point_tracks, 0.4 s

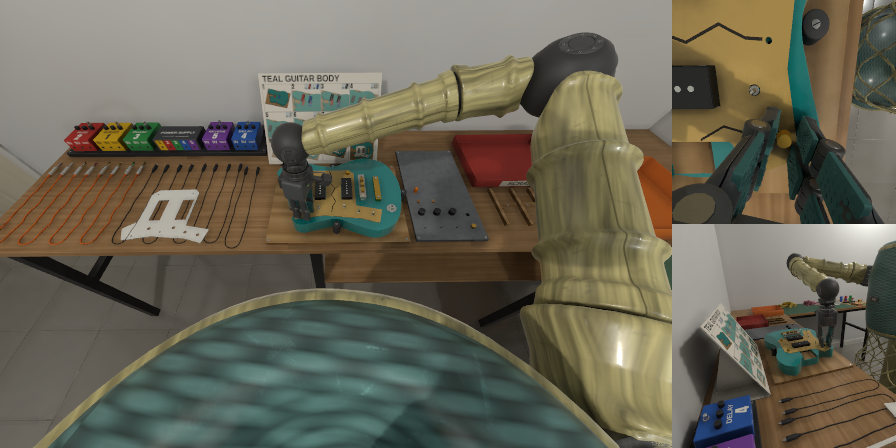R -96 -40 706, 0 57 82, -28 79 -55, 20. Base. Head 7 55. Camera 636, 0 -57 -82
0: (297.2, 180.0, 0.607)
1: (304.8, 204.4, 0.716)
2: (299.9, 214.5, 0.695)
base: (0.000, 0.000, 0.000)
head: (0.119, 0.960)

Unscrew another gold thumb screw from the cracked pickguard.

0: (296.9, 180.1, 0.606)
1: (307.7, 206.1, 0.712)
2: (296.6, 212.8, 0.698)
head: (0.119, 0.959)
